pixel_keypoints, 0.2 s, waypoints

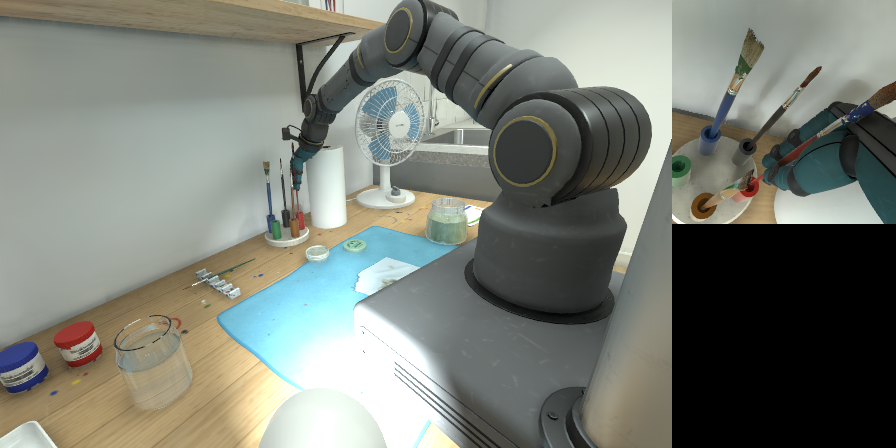R -107 -103 846, -9 98 17, -40 -20 90, 0, tips 12 33 105, 20 42 106, 6 46 105. Base. Camera 1128, -6 -92 -39

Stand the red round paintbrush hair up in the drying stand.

R464381505462449505460447505t501504499i500500500m500500499 B500500500
